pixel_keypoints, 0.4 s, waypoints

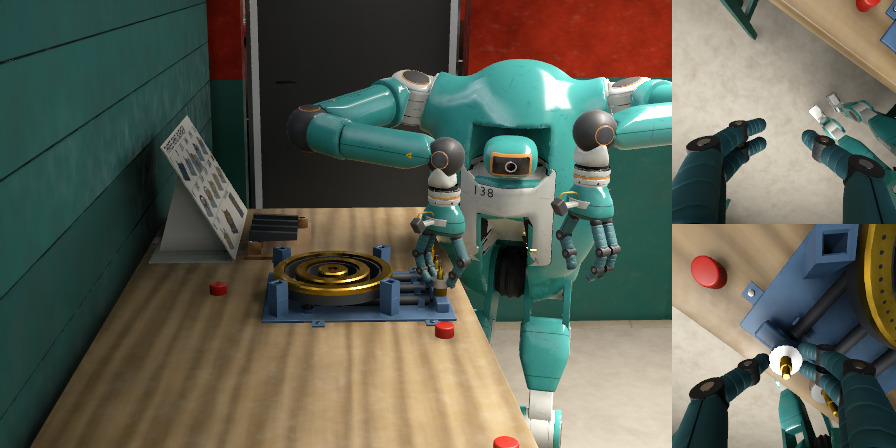R 202 101 1669, 0 96 28, -71 -19 68, 30, tips 0 -24 145, 12 23 147, -12 23 147. L 427 72 1503, 0 96 28, -49 -25 84, 38, tips 0 28 145, 12 -27 147, -12 -27 146. Base. Camera 628, 0 -96 -28

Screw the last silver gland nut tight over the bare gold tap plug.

R606489501610583504597577497t500523490i500481493m500480493 L750461500732554501758569498t500500500i500501500m500500500
